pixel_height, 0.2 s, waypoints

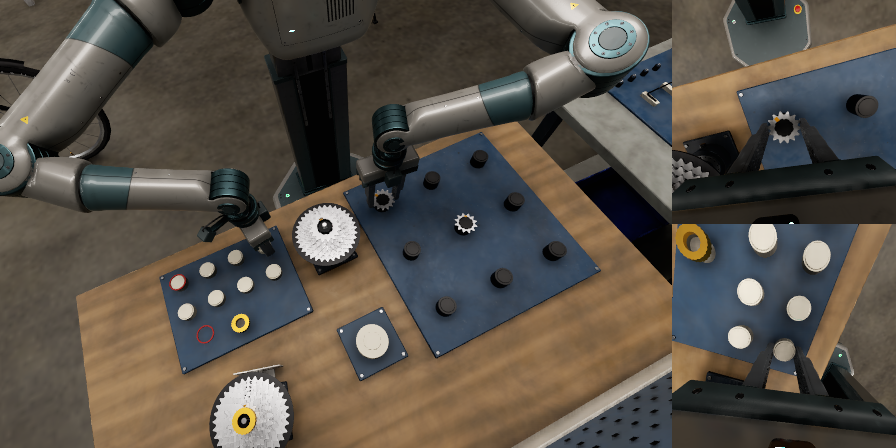R -229 787 322, 0 100 0, -57 0 82, 38. L 74 759 431, 0 100 0, 95 0 32, 58. Base. Camera 799, -5 90 43, 100 6 0

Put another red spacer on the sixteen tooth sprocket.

R264243013500500500490 L382197040500500500490 B500500500
